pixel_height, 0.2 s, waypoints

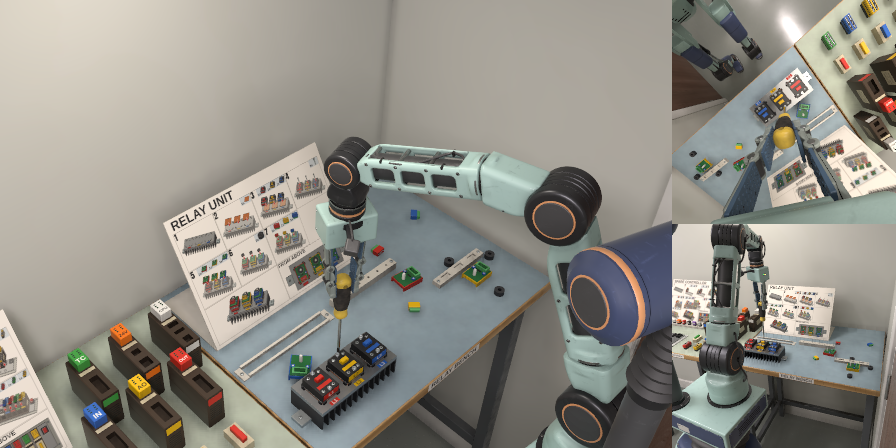R 53 1102 1108, 0 100 2, -94 1 -35, 31. Base. Camera 1382, 2 65 76, 100 -4 0

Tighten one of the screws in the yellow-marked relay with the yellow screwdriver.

R341283277500500500491 B500500500
